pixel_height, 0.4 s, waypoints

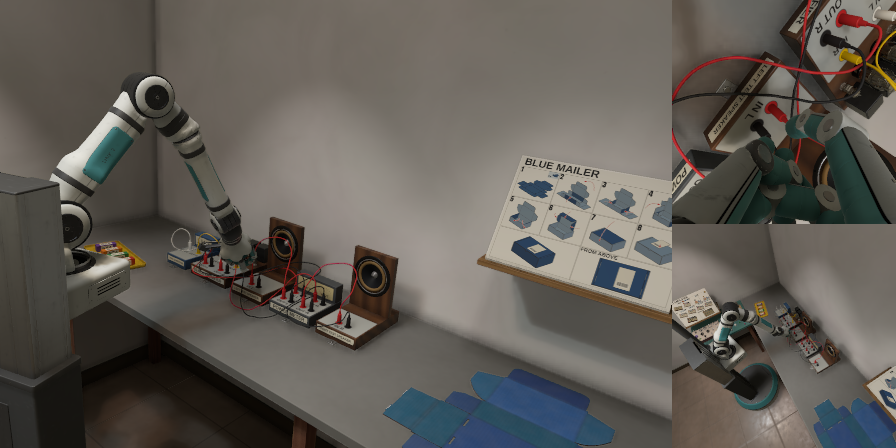R -254 652 1548, 9 79 60, 68 -49 54, 27, tips 0 24 109, 16 -5 147, -16 -18 82, -10 13 147, -16 -5 146. Base. Camera 787, 3 30 95, 100 -9 0

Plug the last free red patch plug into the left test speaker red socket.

R223252187500500500501t500505491i500500499m503502511r500500500l501500501 B500500500
